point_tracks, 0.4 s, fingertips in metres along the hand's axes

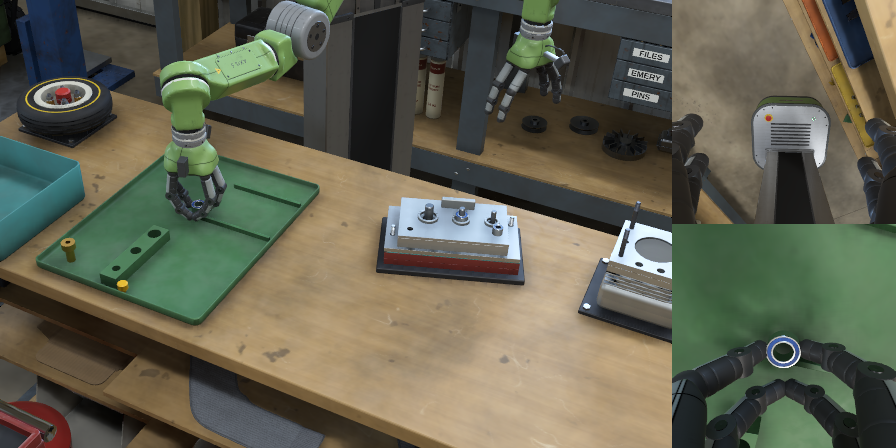R -262 -29 1633, -2 80 59, 98 13 -14, 22, tips 19 -19 146, 18 19 146, -18 6 146, -18 -5 146. L 379 -244 1767, -2 80 60, -84 31 -44, 126, tips 18 74 147, 18 -74 147, -18 -74 147, -18 74 147. Base. Camera 984, 2 -80 -60
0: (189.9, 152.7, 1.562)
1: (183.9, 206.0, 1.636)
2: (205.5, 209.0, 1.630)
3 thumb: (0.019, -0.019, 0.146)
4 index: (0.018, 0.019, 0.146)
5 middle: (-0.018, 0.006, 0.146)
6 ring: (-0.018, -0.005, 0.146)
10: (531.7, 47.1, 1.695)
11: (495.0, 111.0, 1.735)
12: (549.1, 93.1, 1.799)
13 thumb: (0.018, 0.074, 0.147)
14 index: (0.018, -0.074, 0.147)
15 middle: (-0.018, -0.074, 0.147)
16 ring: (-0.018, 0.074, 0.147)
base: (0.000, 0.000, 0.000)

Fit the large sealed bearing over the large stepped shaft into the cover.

0: (189.8, 139.4, 1.545)
1: (187.5, 194.4, 1.618)
2: (201.8, 196.3, 1.614)
3 thumb: (0.019, -0.009, 0.143)
4 index: (0.018, 0.004, 0.141)
5 middle: (-0.018, -0.006, 0.140)
6 ring: (-0.018, 0.007, 0.140)
10: (531.8, 47.1, 1.695)
11: (495.1, 111.0, 1.734)
12: (549.2, 93.1, 1.799)
